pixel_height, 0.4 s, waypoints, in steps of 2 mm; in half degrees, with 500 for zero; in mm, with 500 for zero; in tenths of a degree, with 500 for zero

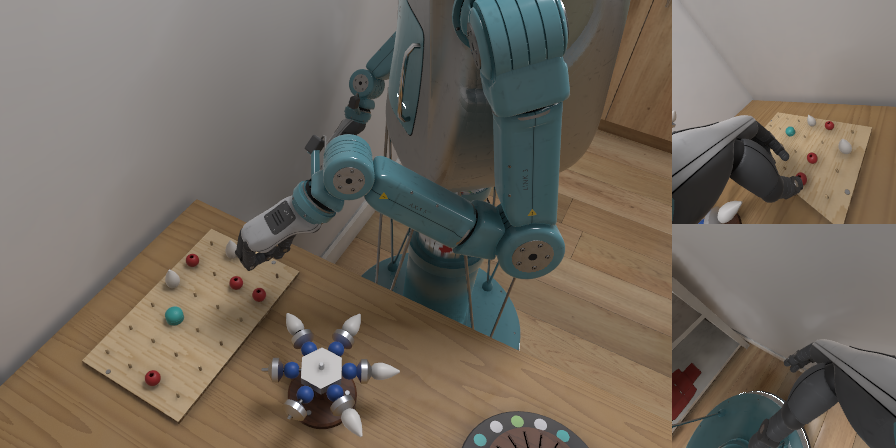R 29 1036 1094, 24 61 -75, -81 56 20, 96, tips 15 -12 123, 21 106 124, 4 106 125. L -107 740 600, -14 98 17, 87 4 49, 16, tips 15 -25 124, 15 -69 125, 7 -44 74. Base. Camera 1598, 0 74 67, 100 0 0

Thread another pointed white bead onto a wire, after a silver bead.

R346175281 L256243425549509520499t500500500i499501500m500500500 B500500500
